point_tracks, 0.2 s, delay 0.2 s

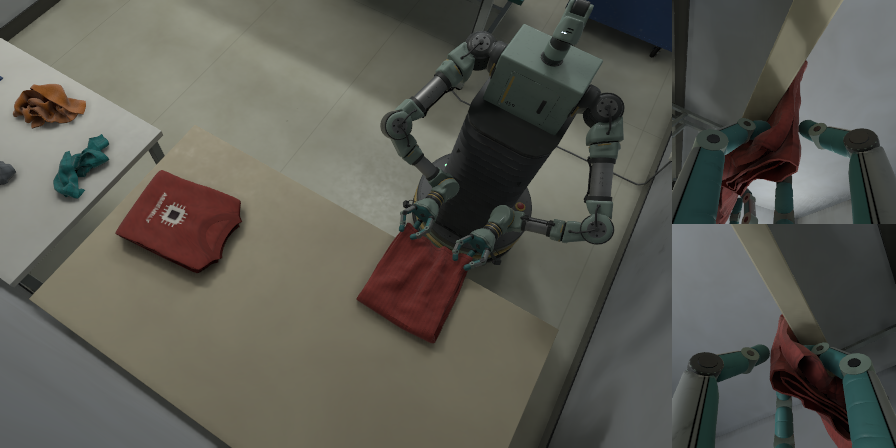R 238 34 1644, -62 70 -36, 67 71 22, 32, tips 0 -26 145, 20 12 144, -19 11 144. L 404 128 1601, -72 62 -32, 61 34 -72, 33, tips 0 26 146, 21 -12 145, -20 -11 145. Base. Camera 1506, 2 -44 -90
0: (426.2, 208.4, 1.687)
1: (401.4, 227.7, 1.639)
2: (411.4, 238.6, 1.650)
3: (0.000, -0.026, 0.145)
4: (0.020, 0.012, 0.144)
5: (-0.019, 0.011, 0.144)
10: (482.5, 239.1, 1.640)
11: (466.0, 265.6, 1.582)
12: (453.1, 259.1, 1.620)
13: (0.000, 0.026, 0.146)
14: (0.021, -0.012, 0.145)
15: (-0.020, -0.011, 0.145)
base: (0.000, 0.000, 0.000)

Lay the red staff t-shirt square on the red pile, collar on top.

0: (426.0, 208.9, 1.692)
1: (401.7, 228.8, 1.644)
2: (410.7, 238.6, 1.654)
3: (0.000, -0.021, 0.146)
4: (0.018, 0.011, 0.147)
5: (-0.019, 0.011, 0.146)
10: (482.1, 239.9, 1.644)
11: (462.7, 264.9, 1.595)
12: (455.6, 261.3, 1.616)
13: (0.000, 0.014, 0.142)
14: (0.007, -0.004, 0.140)
15: (-0.006, -0.003, 0.139)
